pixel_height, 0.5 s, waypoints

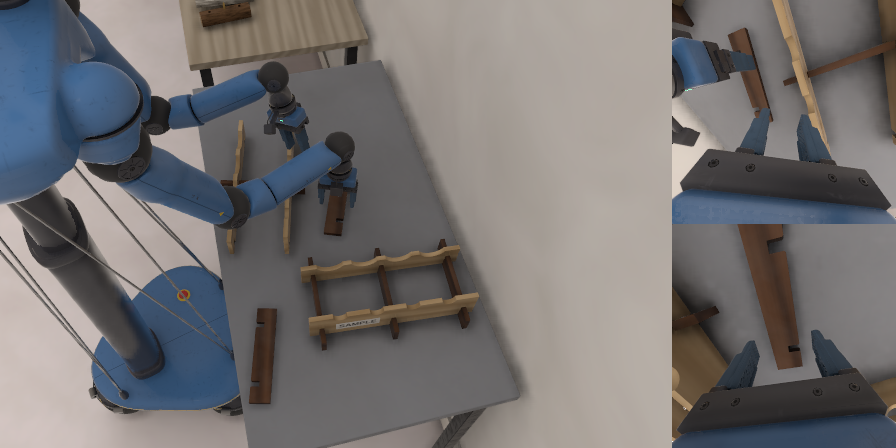R 29 1321 935, -1 100 0, 99 0 -12, 74. L -81 1220 1045, 23 96 -14, -82 27 50, 40. Base. Camera 1383, 2 84 54, 100 -2 0

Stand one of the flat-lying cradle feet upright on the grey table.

R336201053500500500500 L298142167497511496500 B500500500
